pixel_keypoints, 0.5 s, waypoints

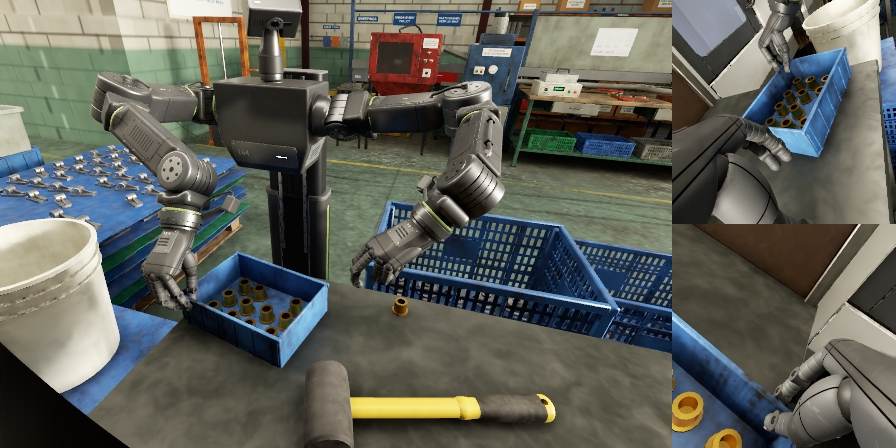R -237 124 539, 14 90 42, -35 44 -83, 0, tips 12 32 105, 17 44 106, 3 44 104, -11 41 102, -23 41 92. L 67 85 558, -16 77 62, 92 -11 37, 54, tips 13 -6 104, 20 -72 105, 5 -73 105, -8 -33 55, -18 -32 50. Camera 424, 3 -88 -48

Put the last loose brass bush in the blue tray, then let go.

R325515500356608500347620500t500512496i500493497m500499500r501495497l500500500 L607530529585592539558609521t500500500i500500500m500500500l500500500
